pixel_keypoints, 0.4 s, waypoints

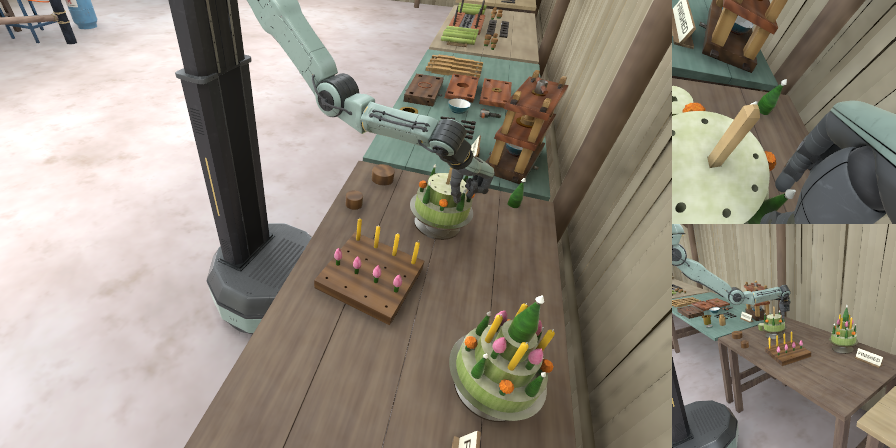R 374 -84 1130, 2 74 68, 91 -29 29, 12, tips 19 34 149, 21 78 150, 8 52 82, -13 49 76. Base. Camera 847, 2 -75 -66

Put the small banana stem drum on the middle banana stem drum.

R637395489625450491631446488t500502500i500500500m500500504r500500504 B500500500
